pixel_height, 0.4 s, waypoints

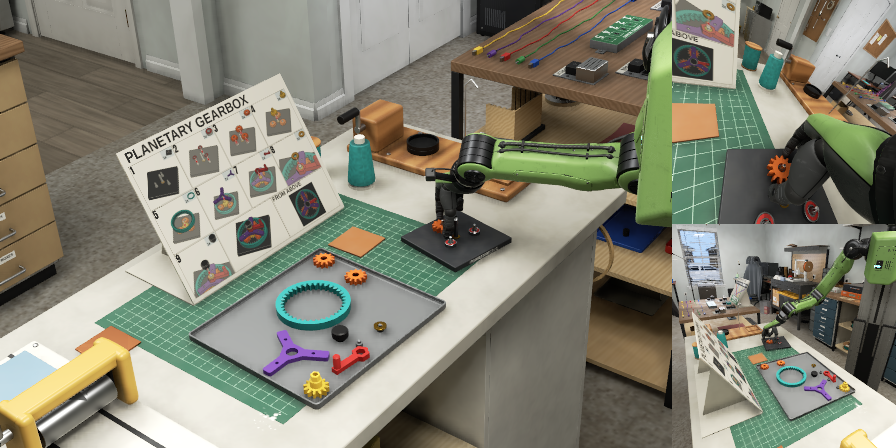R 146 1032 1693, -14 99 -1, -11 0 99, 29, tips 15 16 124, 15 76 125, 6 43 74, -10 40 66. Base. Camera 1060, -3 52 86, 100 6 0

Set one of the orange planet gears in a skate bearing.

R439212054500500500499t500500500i500500500m500500500r500500500 B500500500
